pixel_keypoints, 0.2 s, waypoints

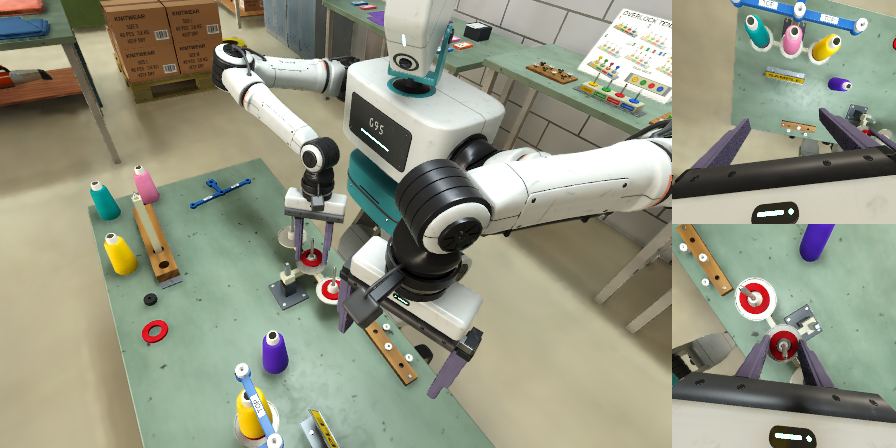R -58 76 865, -10 83 55, -99 -15 4, 52. L 70 169 478, -6 71 70, -79 -47 40, 128. Base. Camera 1499, 6 -71 -70

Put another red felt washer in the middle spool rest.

R479486506493552505457544505 L569613500 B500500500
